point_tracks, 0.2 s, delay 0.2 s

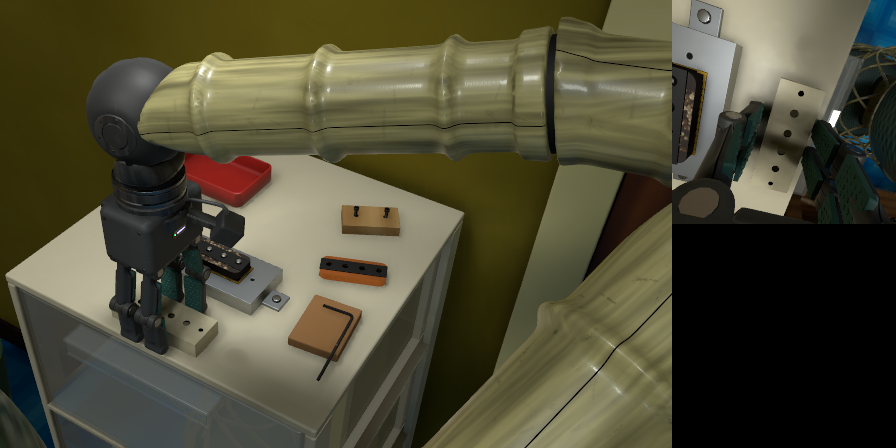R -174 88 742, -7 78 62, -47 53 -71, 51. Camera 1446, 7 -78 -63
0: (153.0, 217.4, 0.668)
1: (184.9, 289.6, 0.768)
2: (140.1, 332.6, 0.717)

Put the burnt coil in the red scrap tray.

0: (152.4, 207.1, 0.660)
1: (184.7, 281.2, 0.760)
2: (139.3, 324.2, 0.709)
